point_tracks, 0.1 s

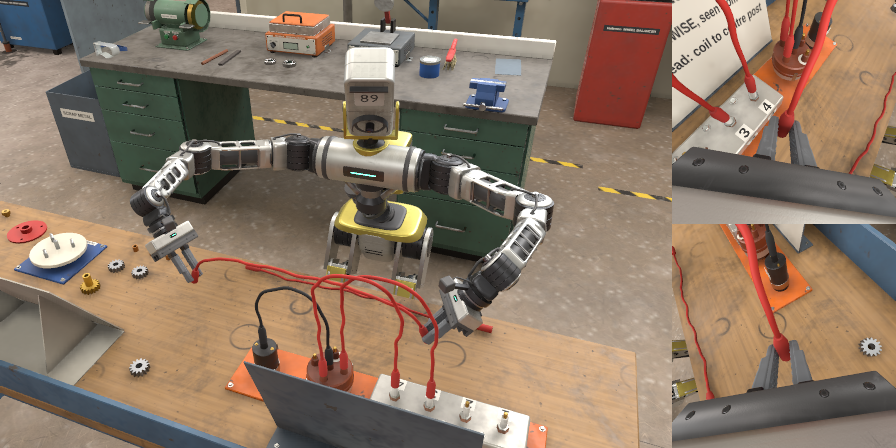R -348 124 1396, 51 86 10, -64 46 -61, 17. L 195 233 1214, -62 66 42, -7 -58 82, 17. Base. Camera 1070, -3 -82 -58
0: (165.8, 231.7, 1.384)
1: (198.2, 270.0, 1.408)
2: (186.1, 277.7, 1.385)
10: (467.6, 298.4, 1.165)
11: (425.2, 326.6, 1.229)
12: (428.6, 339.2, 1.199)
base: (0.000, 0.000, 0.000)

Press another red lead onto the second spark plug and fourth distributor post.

0: (174.3, 233.3, 1.377)
1: (204.0, 273.7, 1.381)
2: (197.1, 277.7, 1.370)
10: (476.1, 299.2, 1.161)
11: (430.2, 330.5, 1.206)
12: (433.1, 337.4, 1.190)
